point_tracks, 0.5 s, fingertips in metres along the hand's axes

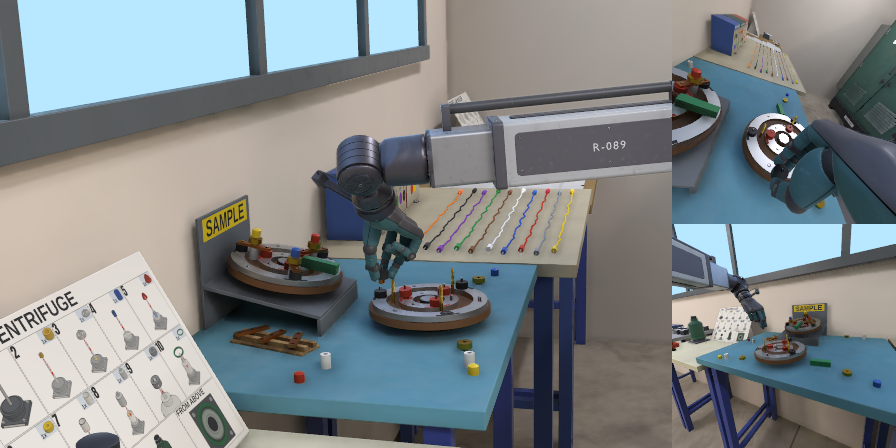R 74 75 1535, -13 93 36, 69 -18 71, 14, tips 15 33 122, 24 62 123, 6 62 123, -8 29 64, -17 31 56. Base. Camera 1369, -4 -98 -21
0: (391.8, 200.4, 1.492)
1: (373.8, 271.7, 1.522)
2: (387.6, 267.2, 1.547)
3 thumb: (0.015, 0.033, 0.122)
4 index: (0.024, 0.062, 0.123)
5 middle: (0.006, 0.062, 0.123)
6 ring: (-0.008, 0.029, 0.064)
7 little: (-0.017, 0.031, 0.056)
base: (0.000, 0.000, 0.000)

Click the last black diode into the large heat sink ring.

0: (448.4, 218.3, 1.506)
1: (435.4, 286.0, 1.550)
2: (445.9, 284.1, 1.559)
3 thumb: (0.016, 0.050, 0.116)
4 index: (0.022, 0.053, 0.121)
5 middle: (0.005, 0.054, 0.119)
6 ring: (-0.008, 0.029, 0.063)
7 little: (-0.016, 0.031, 0.058)
